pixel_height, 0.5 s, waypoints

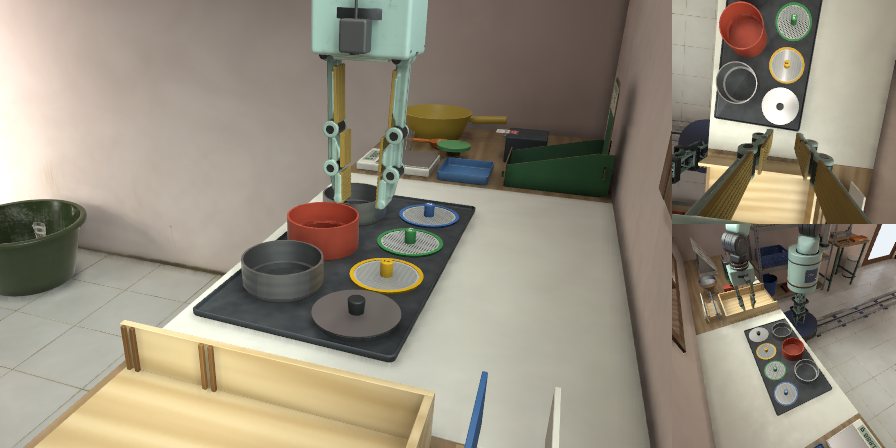R 37 253 733, -2 100 -1, 93 1 -36, 44. Base. Camera 487, 0 39 92, 100 -1 0

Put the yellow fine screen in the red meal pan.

R394218119502500498500 B500500500
